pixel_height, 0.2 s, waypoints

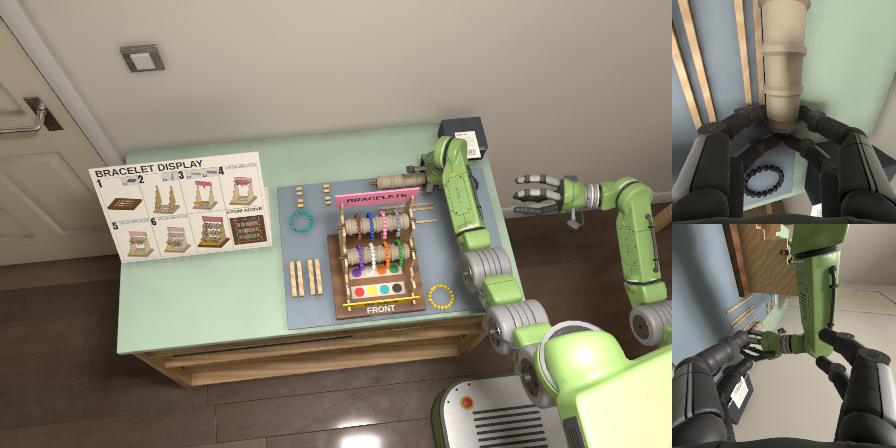R 472 1248 651, -96 23 13, -24 -97 -5, 78, tips 19 -47 146, 18 47 147, -18 47 147, -18 -47 147. L 286 1437 811, -4 96 28, -10 -28 95, 30, tips 19 21 146, 18 -25 146, -18 -11 144, -18 8 143. Base. Camera 1474, 1 91 42, 100 -1 0

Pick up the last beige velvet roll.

R519196223498500499500t500500500i500500500m500500500r500500500 L429176038500500500484t500470485i500541479m500527484r500475485
